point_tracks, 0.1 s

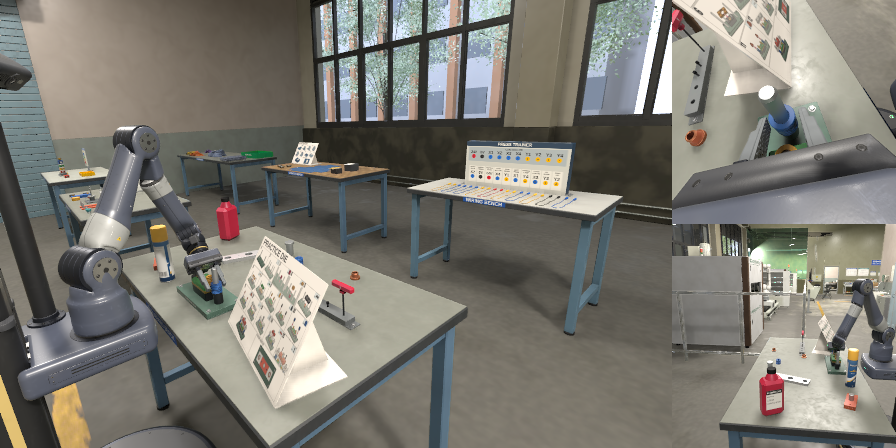R -386 194 1149, 55 74 -39, -75 22 -63, 42. Base. Camera 580, -4 -96 -29
0: (199.5, 254.6, 1.196)
1: (223.5, 280.6, 1.168)
2: (204.9, 286.8, 1.129)
base: (0.000, 0.000, 0.000)

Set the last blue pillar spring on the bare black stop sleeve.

0: (199.4, 254.2, 1.195)
1: (224.3, 279.9, 1.170)
2: (203.9, 286.7, 1.127)
